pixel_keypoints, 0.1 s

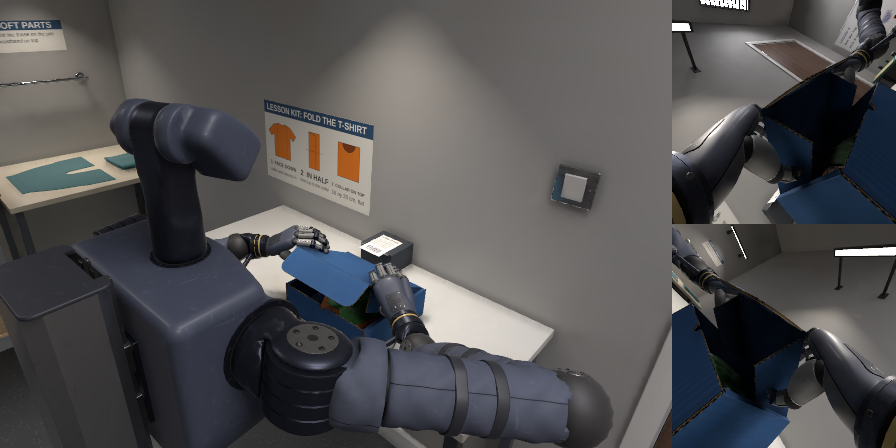R 105 153 1038, -1 3 100, -33 -94 2, 63, tips 15 9 124, 21 86 125, 4 86 125, -13 87 122, -27 88 110. L -47 87 1167, 89 41 23, -45 62 65, 63, tips 15 -7 125, 21 -85 125, 4 -84 125, -13 -80 122, -28 -82 109. Base. Camera 1549, 1 -90 -44

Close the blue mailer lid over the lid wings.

R551613499551623500539577499t501501500i500500500m501500500r500499500l500502499 L437524504474561502486537506t501498500i500501500m500500500r500500500l500500500 B500500500
